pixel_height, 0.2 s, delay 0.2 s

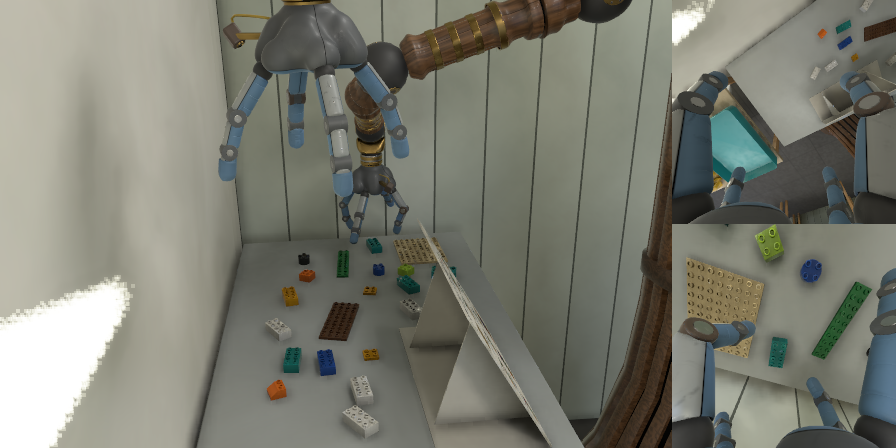R 75 682 1708, 1 100 0, -92 1 40, 113, tips 0 -67 179, 146 0 157, 0 66 179, -146 0 158. L -34 218 784, 0 100 0, -29 0 96, 195, tips 0 110 179, 110 0 179, 0 -110 179, -110 0 179. Camera 769, -2 37 93, 100 5 0

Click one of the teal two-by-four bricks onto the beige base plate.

R371223083500535501501t500499500i500500500m500500500r499500500 L316155551500500500500
